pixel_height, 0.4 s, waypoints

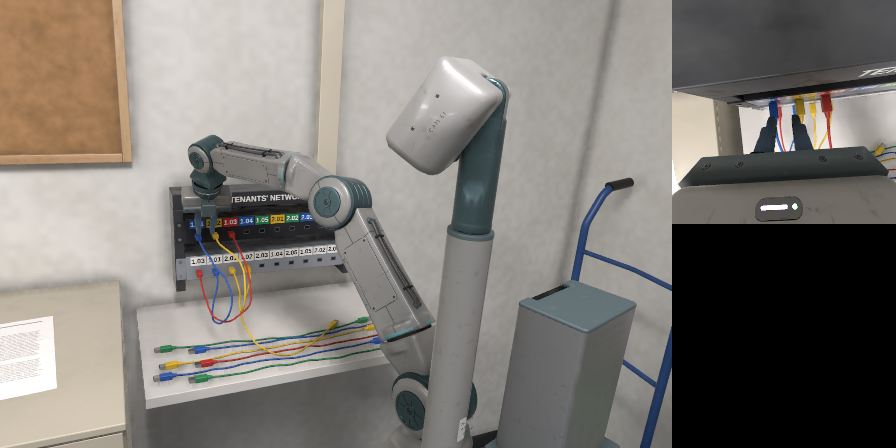R -302 410 1231, -15 90 40, 94 0 34, 22. Base. Camera 660, 2 30 96, 100 -5 0

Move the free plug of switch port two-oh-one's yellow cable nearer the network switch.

R263229259500529500500
